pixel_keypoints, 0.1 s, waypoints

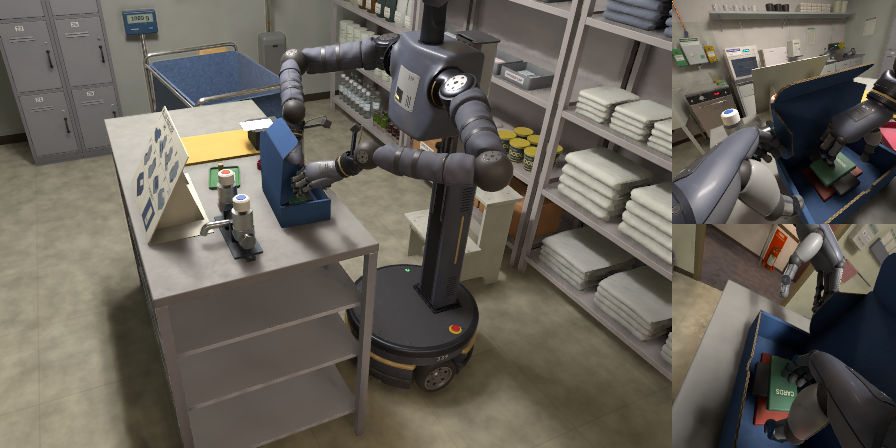R -124 -123 1727, -3 83 56, -5 56 -83, 62, tips 15 8 124, 21 86 125, 4 85 125, -12 86 122, -26 85 110. L -69 -109 1565, -25 44 86, 97 6 25, 62, tips 15 -8 124, 20 -86 126, 4 -86 125, -13 -86 122, -27 -88 109. Base. Camera 1748, 2 -84 -55

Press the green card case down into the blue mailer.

R459391503461434502458451508t500500500i500496500m500502501r500500500l499503499 L478394516480432512455431510t500501500i502503500m501500499r500500500l500500500 B500500500
